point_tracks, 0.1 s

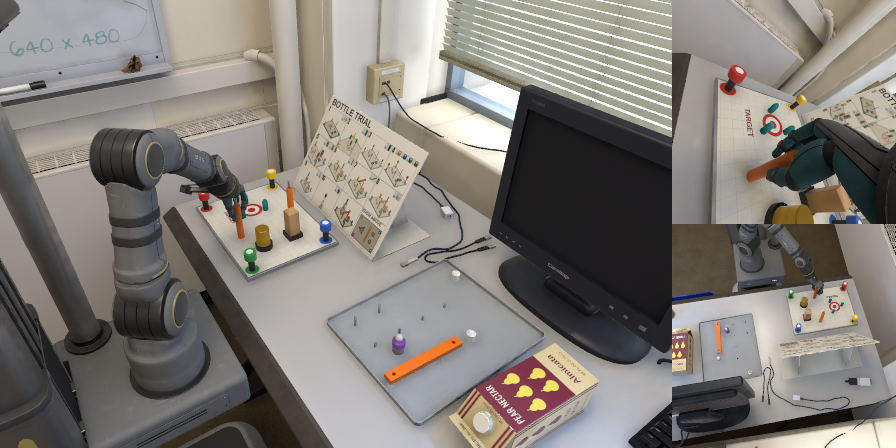R -253 -25 1241, 1 80 60, 27 -58 77, 14, tips 13 26 105, 20 51 105, 5 53 105. Base. Camera 1541, -1 -80 -60
0: (229.1, 172.4, 1.170)
1: (233.0, 216.8, 1.228)
2: (238.6, 209.3, 1.254)
3: (0.013, 0.026, 0.105)
4: (0.020, 0.051, 0.105)
5: (0.005, 0.053, 0.105)
base: (0.000, 0.000, 0.000)

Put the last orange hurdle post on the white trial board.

0: (229.1, 172.2, 1.169)
1: (232.5, 217.3, 1.226)
2: (239.1, 208.6, 1.256)
3: (0.013, 0.022, 0.105)
4: (0.020, 0.056, 0.105)
5: (0.005, 0.058, 0.105)
